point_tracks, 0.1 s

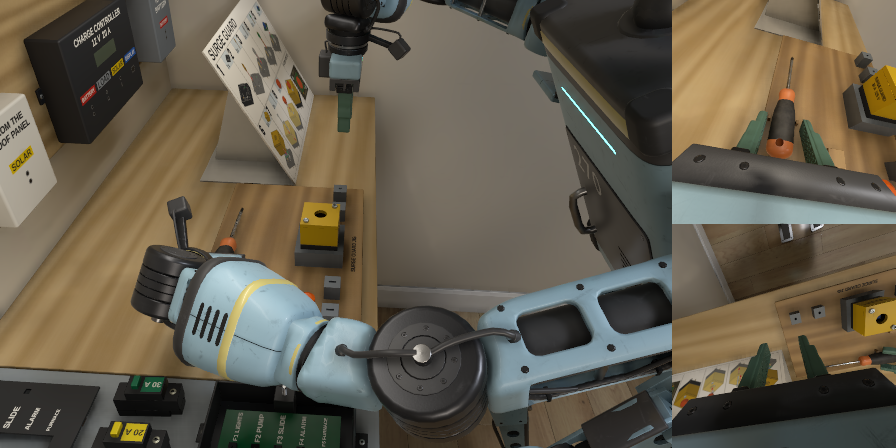R 15 -184 891, -3 78 62, -9 62 -78, 40. L -178 60 787, 4 -3 100, 100 5 -4, 46. Base. Camera 578, 2 -79 -62
0: (346.7, 48.6, 0.817)
1: (345.2, 109.5, 0.915)
2: (342.6, 125.4, 0.868)
10: (193.7, 271.7, 0.667)
11: (240.1, 263.3, 0.786)
12: (197.4, 261.0, 0.789)
base: (0.000, 0.000, 0.000)

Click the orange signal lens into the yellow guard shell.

0: (341.7, 62.2, 0.786)
1: (342.9, 123.9, 0.884)
2: (335.6, 140.8, 0.838)
10: (189.8, 256.3, 0.648)
11: (238.0, 250.1, 0.766)
12: (194.2, 247.6, 0.769)
